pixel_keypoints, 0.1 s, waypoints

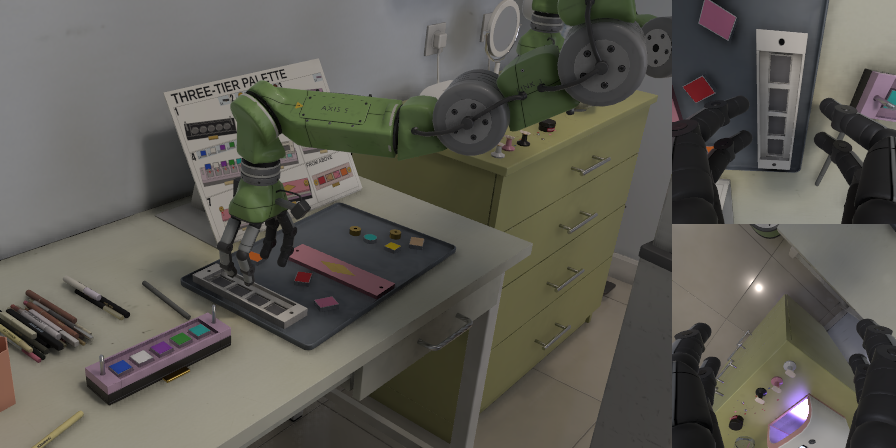R 395 -243 1577, -7 90 44, -100 -5 -4, 126, tips 18 -74 147, 18 74 147, -18 74 147, -18 -74 147. L -125 64 1245, -8 89 45, -58 32 -75, 63, tips 18 39 147, 18 -39 147, -18 -39 146, -18 39 146. Base. Camera 695, 6 -90 -44

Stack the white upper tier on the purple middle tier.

R704231500 L426475517406591516443561516t500500499i500499500m500500500r500500500 B500500500
